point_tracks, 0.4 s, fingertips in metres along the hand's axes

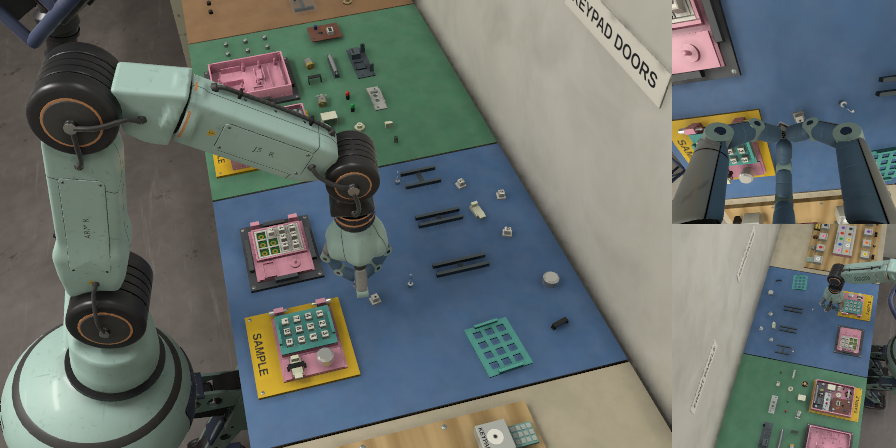R 38 91 1105, 7 67 74, 91 27 -33, 7, tips 0 -12 133, 10 5 133, -10 6 133. Base. Camera 936, -6 -67 -74
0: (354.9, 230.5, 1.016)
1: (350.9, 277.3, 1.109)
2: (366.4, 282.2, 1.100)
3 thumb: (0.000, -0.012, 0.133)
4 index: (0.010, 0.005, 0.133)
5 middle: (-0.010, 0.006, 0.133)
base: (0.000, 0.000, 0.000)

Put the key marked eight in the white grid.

0: (296.3, 197.5, 1.069)
1: (300.5, 242.8, 1.165)
2: (306.8, 250.2, 1.153)
3 thumb: (0.000, -0.007, 0.129)
4 index: (0.003, 0.001, 0.127)
5 middle: (-0.002, 0.001, 0.127)
